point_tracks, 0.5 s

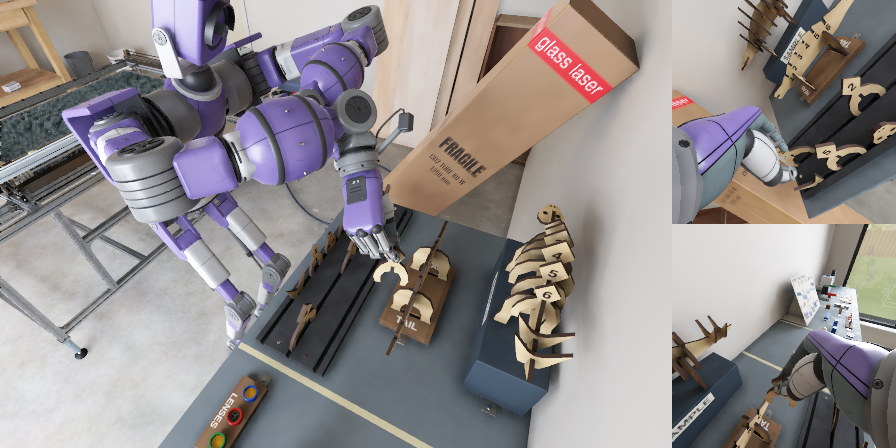R 93 44 560, 47 73 50, -31 67 -68, 0, tips 15 38 125, 16 56 126, 7 43 69, -10 41 61. L 50 -101 833, 15 42 90, -91 -31 29, 14, tips 15 -26 124, 16 -68 126, 6 -43 74, -10 -40 66. Base. Camera 640, -2 -72 -70
0: (360.5, 192.9, 0.500)
1: (394.5, 246.1, 0.567)
2: (392.1, 255.1, 0.553)
3: (0.015, 0.038, 0.125)
4: (0.016, 0.056, 0.126)
5: (0.007, 0.043, 0.069)
6: (-0.010, 0.041, 0.061)
10: (350.6, 150.3, 0.726)
11: (349.4, 178.7, 0.838)
12: (362.6, 182.6, 0.828)
13: (0.015, -0.026, 0.124)
14: (0.016, -0.068, 0.126)
15: (0.006, -0.043, 0.074)
16: (-0.010, -0.040, 0.066)
base: (0.000, 0.000, 0.000)

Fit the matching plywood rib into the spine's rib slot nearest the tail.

0: (392.3, 209.8, 0.547)
1: (419.7, 264.5, 0.601)
2: (414.7, 272.2, 0.589)
3: (0.017, 0.044, 0.123)
4: (0.016, 0.050, 0.124)
6: (-0.010, 0.041, 0.062)
10: (350.7, 150.4, 0.726)
11: (349.4, 178.8, 0.838)
12: (362.6, 182.6, 0.829)
13: (0.015, -0.027, 0.124)
14: (0.016, -0.067, 0.126)
15: (0.007, -0.043, 0.073)
